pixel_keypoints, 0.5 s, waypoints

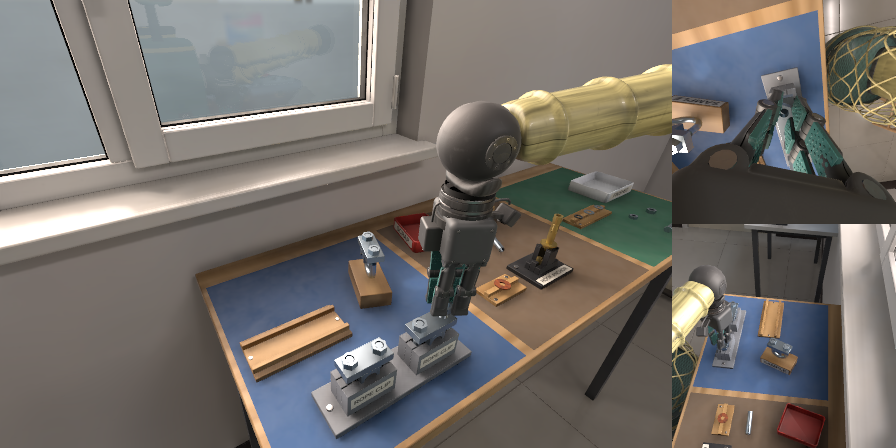R 161 108 504, 2 86 50, 3 50 -86, 15. Camera 465, -1 -86 -51

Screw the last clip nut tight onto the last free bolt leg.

R623506506612603496606621514
